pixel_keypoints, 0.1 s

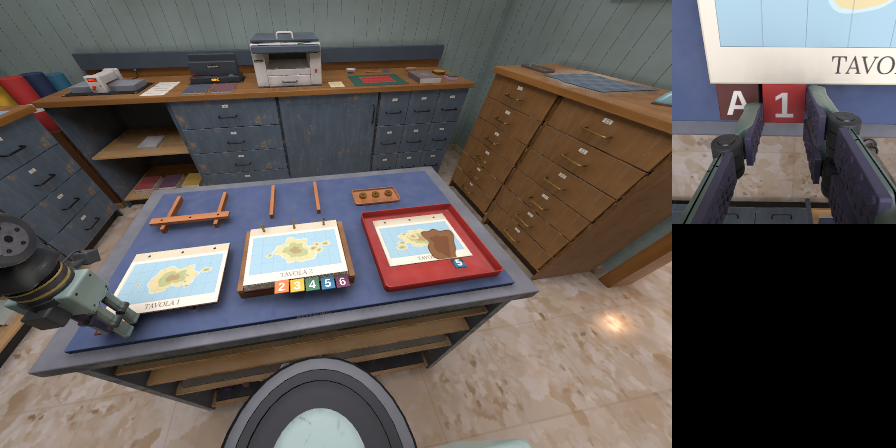R -436 198 442, 0 71 70, 99 -12 12, 29. Base. Camera 1350, 0 -71 -71

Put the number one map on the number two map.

R223599484266648488289642486
